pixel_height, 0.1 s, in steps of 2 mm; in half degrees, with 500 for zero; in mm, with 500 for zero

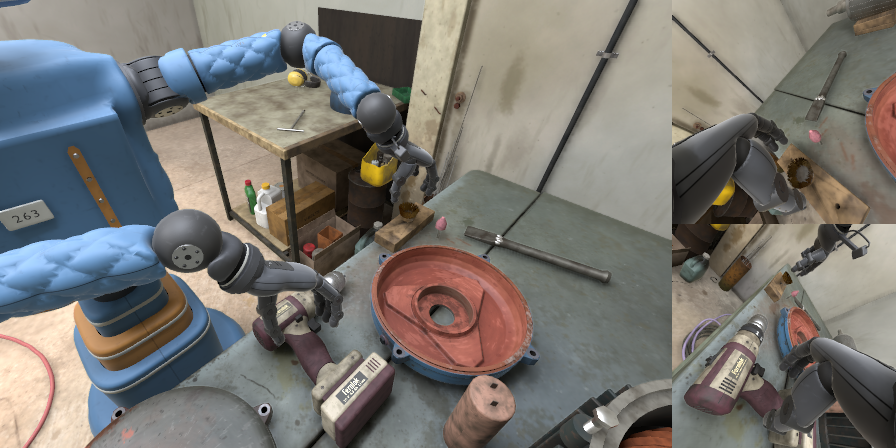R -51 433 281, 19 94 -29, 83 0 56, 61, tips 17 8 124, 27 86 125, 6 86 125, -16 86 121. L 177 408 607, 0 100 0, -90 0 -43, 72, tips 17 -3 123, 28 -91 124, 6 -91 125, -13 -40 67. Camera 1352, 1 64 77, 100 -1 0

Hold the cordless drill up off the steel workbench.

R302326455500500500501t500500500i500500500m500499500r500500500 L410195467500500500492t500492500i500504500m500503499r500500500
